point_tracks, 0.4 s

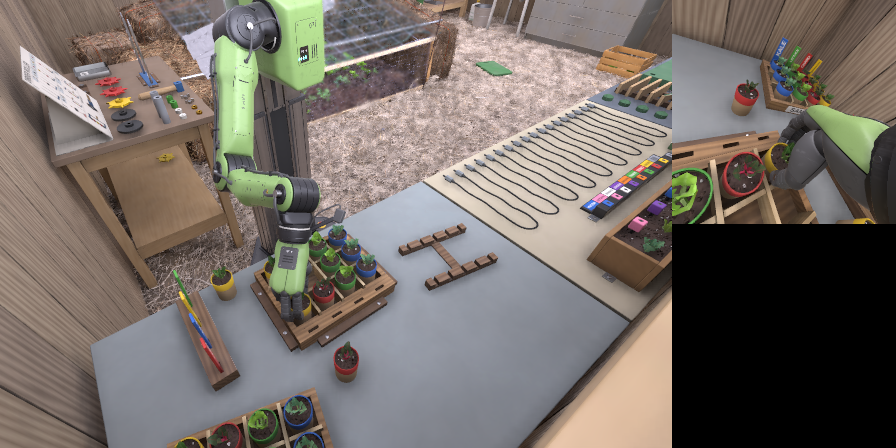R -74 160 695, 3 72 69, -21 68 -70, 40, tips 15 19 124, 24 74 126, 7 74 125, -10 42 57. Base. Camera 1485, -2 -72 -69
0: (292.0, 263.7, 0.613)
1: (302.9, 289.5, 0.717)
2: (294.6, 314.1, 0.674)
3: (0.015, 0.019, 0.124)
4: (0.024, 0.074, 0.126)
5: (0.007, 0.074, 0.125)
6: (-0.010, 0.042, 0.057)
base: (0.000, 0.000, 0.000)

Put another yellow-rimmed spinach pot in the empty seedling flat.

0: (291.9, 263.1, 0.612)
1: (303.0, 288.6, 0.716)
2: (294.3, 314.2, 0.672)
3: (0.015, 0.017, 0.124)
4: (0.024, 0.075, 0.126)
5: (0.007, 0.076, 0.125)
6: (-0.010, 0.041, 0.058)
